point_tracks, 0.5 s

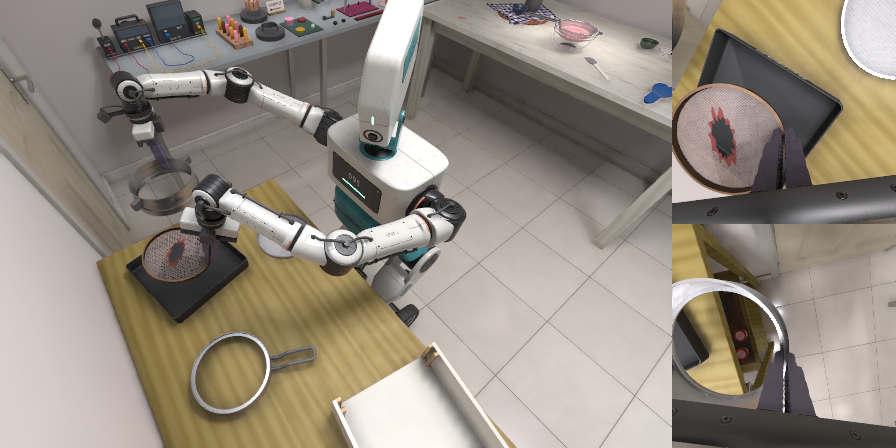R -542 -191 1062, -2 62 78, -29 -75 59, 4. L -337 86 905, -29 59 75, 96 20 21, 5. Base. Camera 1708, 2 -62 -78
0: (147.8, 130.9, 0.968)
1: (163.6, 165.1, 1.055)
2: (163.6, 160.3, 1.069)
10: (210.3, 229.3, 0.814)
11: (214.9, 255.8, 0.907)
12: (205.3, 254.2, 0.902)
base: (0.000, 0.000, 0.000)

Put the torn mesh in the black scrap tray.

0: (147.8, 130.7, 0.968)
1: (163.5, 164.6, 1.056)
2: (163.6, 160.5, 1.068)
10: (210.7, 229.3, 0.818)
11: (213.9, 255.2, 0.911)
12: (206.3, 253.8, 0.907)
